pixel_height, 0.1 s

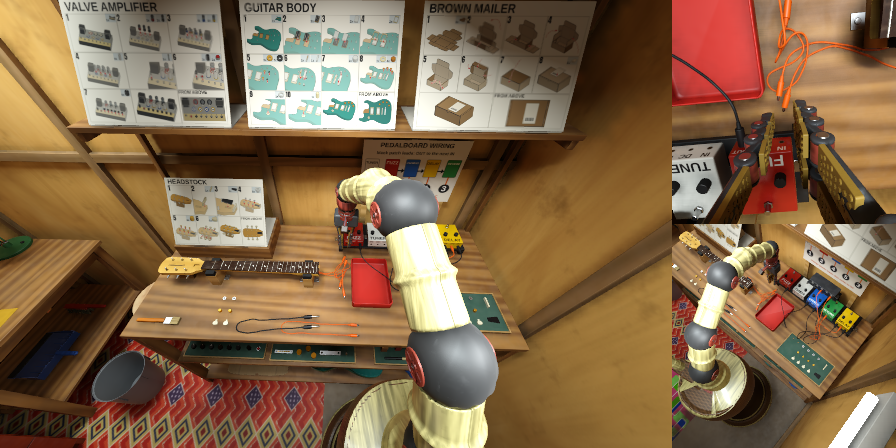R 42 760 641, 0 100 0, -100 0 8, 20. Base. Camera 900, 0 71 70, 100 0 0

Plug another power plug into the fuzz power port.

R344243123500503500500
